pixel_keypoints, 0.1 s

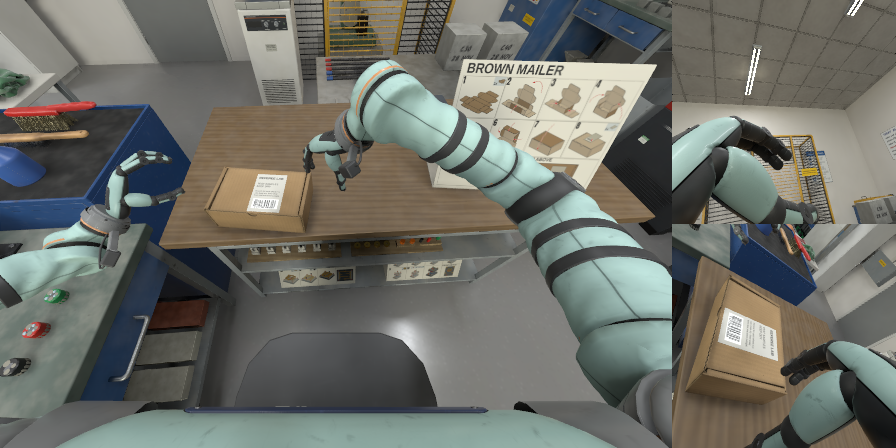R -22 -97 453, 0 53 85, -80 -51 32, 73, tips 12 -4 105, 18 82 106, 3 82 105. L -316 -91 430, 79 -34 51, 9 89 45, 46, tips 12 -10 104, 18 -69 105, 4 -69 105. Base. Head 0 50. Camera 1354, 0 -53 -85

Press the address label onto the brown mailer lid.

R511346482530446481489414489t500491498i500509498m500509499 L249455491342455495325400489t500502500i500498500m500498500 E500500
